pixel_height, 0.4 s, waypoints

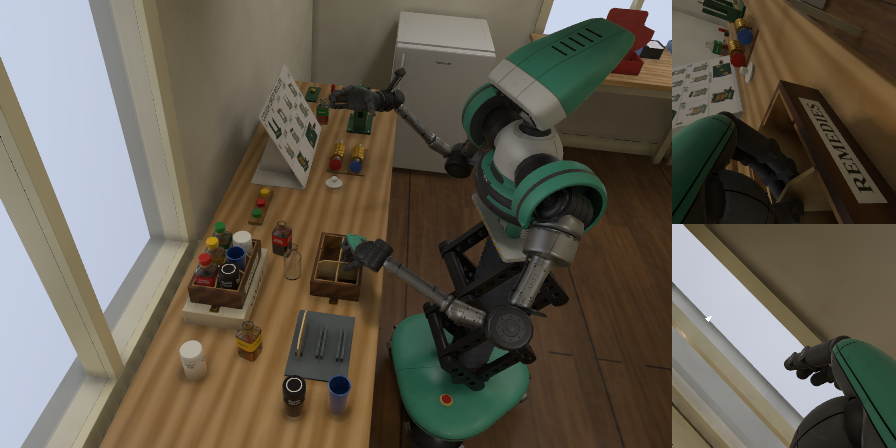R 88 676 1298, -21 -10 -97, -92 -31 23, 96, tips 15 -12 123, 21 106 124, 4 106 125, -13 107 122, -28 104 102. L 85 993 972, -47 87 17, -21 8 -97, 4, tips 15 -36 124, 24 -55 126, 6 -55 126, -10 -43 56, -22 -42 51. Base. Camera 1061, 3 66 75, 100 -5 0

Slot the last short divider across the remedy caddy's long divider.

R353103385 L344253125499482499523t500510500i500488500m500487500r500502508l501502506
